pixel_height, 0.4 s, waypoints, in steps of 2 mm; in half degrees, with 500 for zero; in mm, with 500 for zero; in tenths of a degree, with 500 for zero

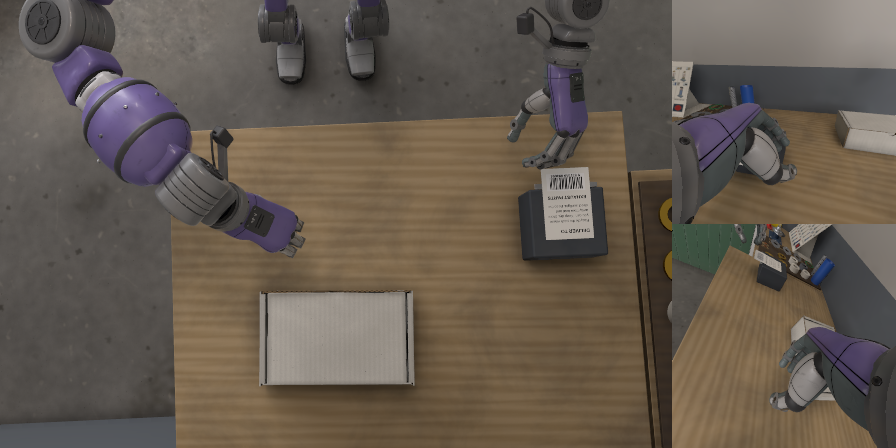R -107 1122 122, -13 99 6, 91 14 -40, 42, tips 15 18 124, 21 75 125, 3 76 125, -13 76 122. L 278 1113 232, -44 78 -45, -47 22 85, 30, tips 15 -24 124, 21 -70 125, 4 -70 125, -13 -70 121. Base. Camera 2057, -1 99 10, 100 1 0

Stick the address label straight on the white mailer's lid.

R268220468500500500501t500500500i500500500m500499500r500500500 L547139465472503457499t500500500i500499500m500500500r500500500 B500500500
